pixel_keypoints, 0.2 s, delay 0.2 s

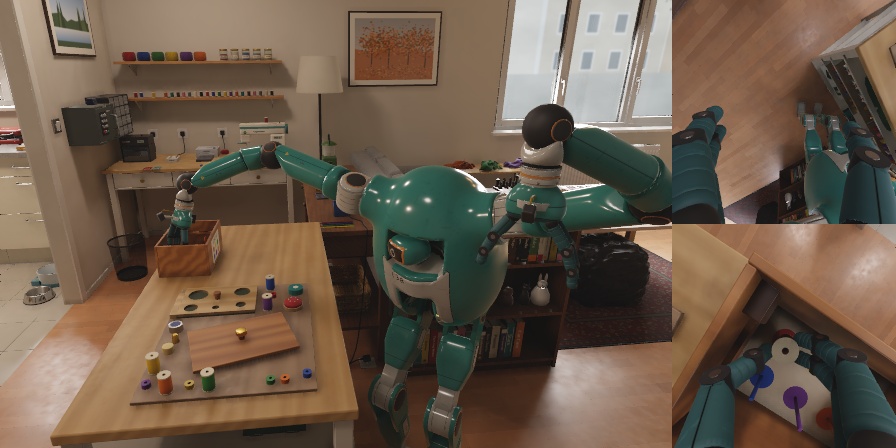R -542 92 1488, -21 97 15, -66 -26 71, 20, tips 0 -19 146, 12 19 147, -12 17 147. L 325 73 749, 1 94 34, -83 -19 53, 126, tips 0 75 145, 12 -74 147, -12 -74 147. Base. Camera 662, -1 -94 -34

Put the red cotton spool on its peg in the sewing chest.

R348497505343550508341546501t500508497i500492498m500495498 L698462500
